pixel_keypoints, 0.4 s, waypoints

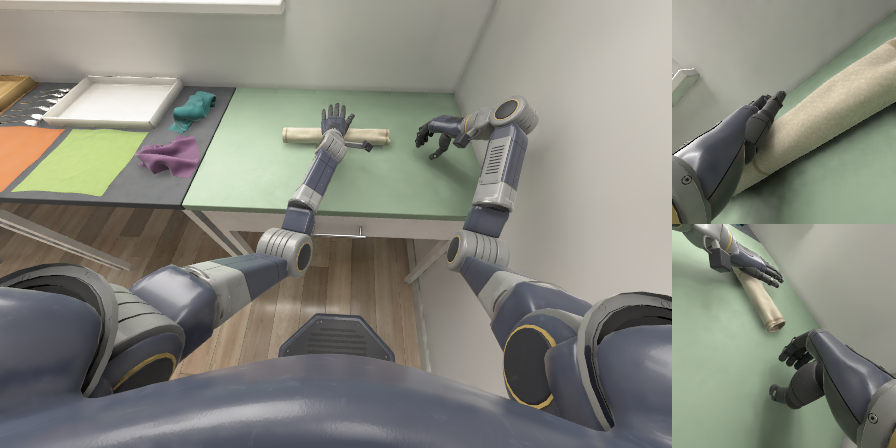R 277 -229 687, -10 36 93, -57 -79 25, 39, tips 15 20 124, 21 74 125, 4 74 125, -12 75 122, -28 77 110. L 11 -311 804, 3 -1 100, -4 100 1, 30, tips 58 -103 74, 27 -143 97, 5 -153 102, -17 -145 98, -40 -122 85. Base. Head 3 60. Camera 1334, 0 -49 -87

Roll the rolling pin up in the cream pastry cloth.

R611341500594396502583378499t500500500i500499500m500499500r500500500l500500500 L497349502497383502497357502t499500501i499500500m499499499r500500500l500500501 B500500500
